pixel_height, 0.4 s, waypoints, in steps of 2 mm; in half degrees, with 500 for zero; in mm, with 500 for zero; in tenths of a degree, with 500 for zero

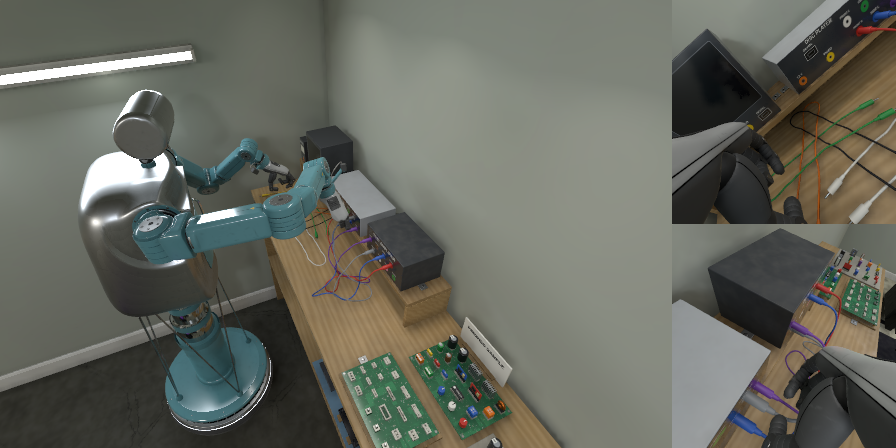R -5 751 963, 13 86 49, 36 42 -83, 13, tips 16 28 106, 17 67 107, 7 45 70. L -254 793 1235, 2 100 -6, -92 -1 -39, 19, tips 17 -22 107, 17 -67 108, 6 -44 74. Base. Camera 1743, -2 62 78, 100 4 0

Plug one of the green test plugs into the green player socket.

R326225507482473495499t500500500i500499500m500499504 L291192460495500497497t500496499i500502500m500500500 B500500500
